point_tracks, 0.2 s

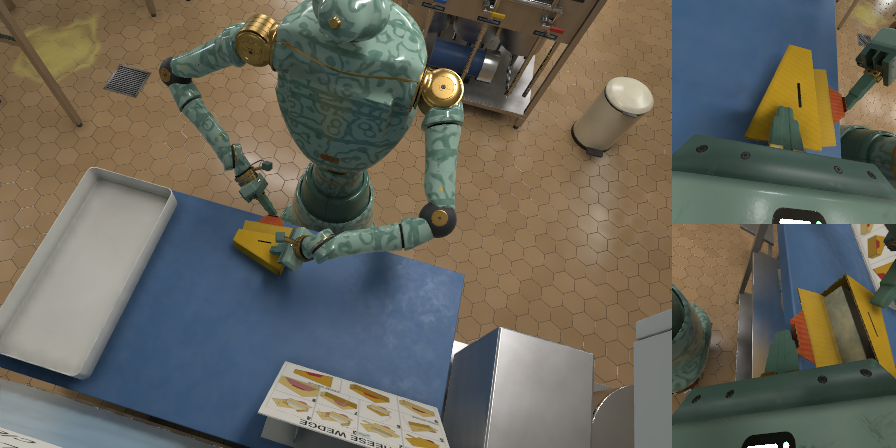R -198 -36 1444, 54 79 29, -8 39 -92, 0. L -173 75 1313, -69 9 72, 35 -83 44, 0. Base. Camera 1292, 7 -44 -90
0: (248.8, 180.0, 1.409)
1: (272.3, 210.2, 1.453)
2: (270.9, 212.6, 1.435)
10: (300.8, 247.2, 1.227)
11: (275.4, 246.5, 1.318)
12: (272.5, 252.5, 1.309)
base: (0.000, 0.000, 0.000)

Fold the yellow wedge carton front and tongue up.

0: (248.1, 179.9, 1.402)
1: (271.7, 210.2, 1.446)
2: (270.3, 212.6, 1.428)
10: (300.8, 248.1, 1.232)
11: (275.9, 247.4, 1.324)
12: (273.0, 253.3, 1.315)
